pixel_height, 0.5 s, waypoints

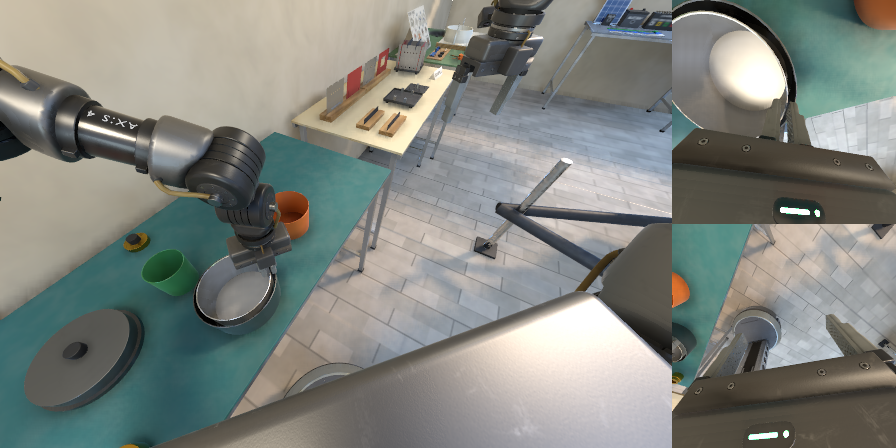R 283 210 472, 0 100 0, 96 0 29, 110. L -156 464 245, -7 100 -3, 89 8 45, 11. Base. Camera 558, 0 77 63, 100 0 0

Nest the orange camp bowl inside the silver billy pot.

R472110348 L264255120501500498511 B500500500
